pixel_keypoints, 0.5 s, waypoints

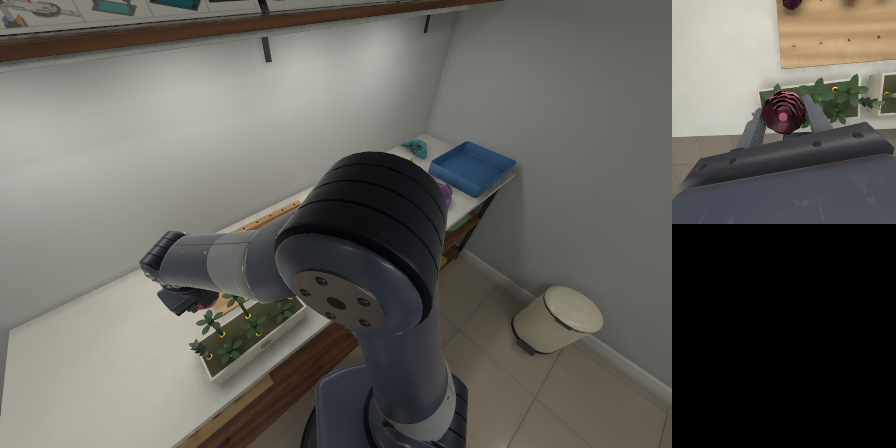R -297 167 559, -24 51 83, 63 -56 53, 53. Base. Camera 774, 0 -69 -72

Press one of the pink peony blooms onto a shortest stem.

R369651511367682510390648503 B500500500
